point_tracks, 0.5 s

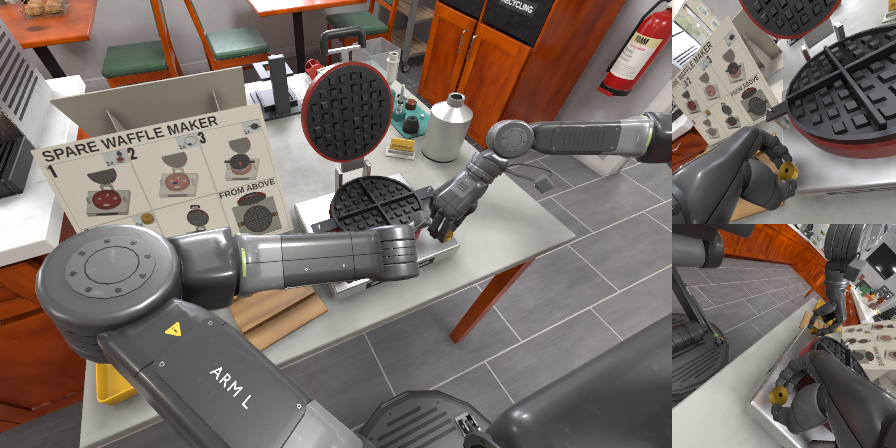R 245 17 693, -1 64 77, -83 42 -36, 20, tips 15 29 124, 24 66 126, 6 64 125, -10 41 59, -21 40 53. L 14 98 628, 0 64 77, 68 56 -47, 20, tips 15 -30 124, 23 -66 126, 6 -64 125, -9 -39 59, -21 -39 53. Base. Camera 1394, 0 -64 -77
0: (462.9, 192.1, 0.601)
1: (451.9, 226.9, 0.701)
2: (439.0, 234.7, 0.686)
3: (0.015, 0.029, 0.124)
4: (0.024, 0.066, 0.126)
5: (0.006, 0.064, 0.125)
6: (-0.010, 0.041, 0.059)
7: (-0.021, 0.040, 0.053)
10: (343.1, 235.1, 0.535)
11: (348.8, 277.9, 0.618)
12: (335.0, 265.3, 0.637)
13: (0.015, -0.030, 0.124)
14: (0.023, -0.066, 0.126)
15: (0.006, -0.064, 0.125)
16: (-0.009, -0.039, 0.059)
17: (-0.021, -0.039, 0.053)
base: (0.000, 0.000, 0.000)

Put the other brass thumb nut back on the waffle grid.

0: (466.3, 161.8, 0.569)
1: (449.6, 202.8, 0.668)
2: (446.1, 210.4, 0.654)
3: (0.017, 0.045, 0.120)
4: (0.023, 0.057, 0.123)
5: (0.005, 0.056, 0.122)
6: (-0.010, 0.042, 0.056)
7: (-0.021, 0.041, 0.051)
10: (336.7, 202.7, 0.502)
11: (342.0, 248.7, 0.591)
12: (330.7, 243.4, 0.599)
13: (0.016, -0.046, 0.119)
14: (0.022, -0.057, 0.123)
15: (0.006, -0.056, 0.122)
16: (-0.010, -0.041, 0.057)
17: (-0.021, -0.041, 0.051)
